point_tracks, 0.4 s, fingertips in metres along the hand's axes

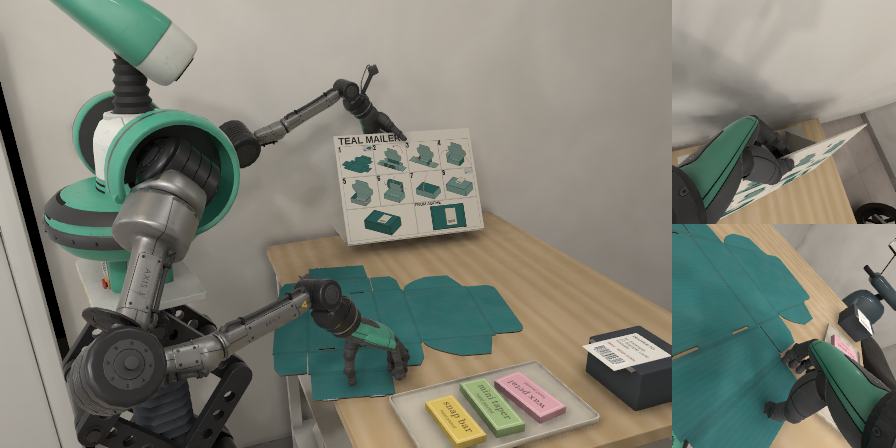R 66 274 1005, 4 94 34, 91 -17 38, 66, tips 18 9 125, 21 90 126, 4 90 125, -12 86 122, -27 87 110. L 187 -244 1565, 83 56 -3, 9 -19 -98, 0, tips 16 -39 124, 21 -52 126, 4 -51 123, -12 -50 122, -27 -49 109. Base. Camera 624, -5 -94 -35
0: (369.7, 314.6, 0.964)
1: (349.8, 379.1, 0.988)
2: (391.1, 366.0, 1.021)
3 thumb: (0.018, 0.009, 0.125)
4 index: (0.021, 0.090, 0.126)
5 middle: (0.004, 0.090, 0.125)
6 ring: (-0.012, 0.086, 0.122)
7 little: (-0.027, 0.087, 0.110)
10: (365.6, 114.6, 1.569)
11: (401.3, 136.5, 1.555)
12: (399.8, 138.9, 1.575)
13 thumb: (0.016, -0.039, 0.124)
14 index: (0.021, -0.052, 0.126)
15 middle: (0.004, -0.051, 0.123)
16 ring: (-0.012, -0.050, 0.122)
17 little: (-0.027, -0.049, 0.109)
base: (0.000, 0.000, 0.000)

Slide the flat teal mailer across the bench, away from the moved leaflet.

0: (368.1, 319.3, 0.962)
1: (347.1, 384.6, 0.984)
2: (391.3, 370.3, 1.019)
3 thumb: (0.015, 0.004, 0.125)
4 index: (0.021, 0.091, 0.125)
5 middle: (0.004, 0.091, 0.126)
6 ring: (-0.012, 0.091, 0.122)
7 little: (-0.028, 0.092, 0.108)
10: (365.8, 114.5, 1.568)
11: (401.5, 136.4, 1.554)
12: (400.0, 138.8, 1.574)
13 thumb: (0.019, -0.066, 0.111)
14 index: (0.019, -0.034, 0.118)
15 middle: (0.005, -0.046, 0.121)
16 ring: (-0.011, -0.046, 0.119)
17 little: (-0.027, -0.050, 0.109)
